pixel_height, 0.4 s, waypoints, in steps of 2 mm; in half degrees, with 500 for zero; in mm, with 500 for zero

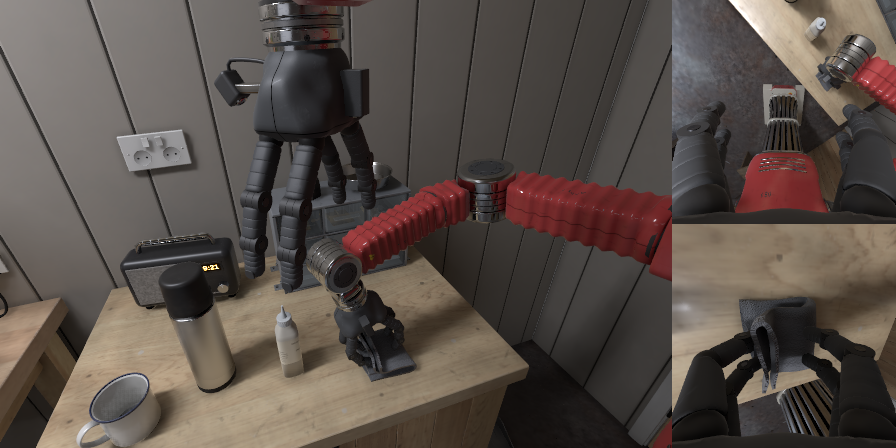R 56 535 453, 32 94 11, 90 -34 28, 43, tips 18 -29 147, 18 29 146, -18 29 146, -18 -29 147. L -23 149 270, 0 100 0, 47 0 88, 126, tips 18 74 147, 18 -74 147, -18 -74 147, -18 74 147. Camera 1445, -3 48 88, 100 5 0

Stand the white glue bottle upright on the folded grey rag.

R369345456496500512515t500491500i500509500m500509500r500491500 L320224648
